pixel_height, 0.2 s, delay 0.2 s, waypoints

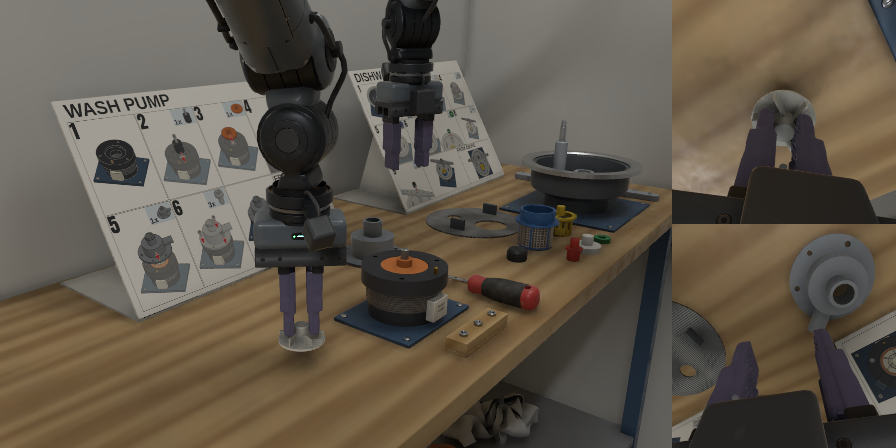R 114 223 1024, 0 100 0, -89 0 -46, 46. L -38 324 655, 0 100 0, 100 0 8, 16. Base. Camera 374, 0 31 95, 100 0 0

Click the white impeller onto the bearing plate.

R406159151 L338253114500500500484 B500500500
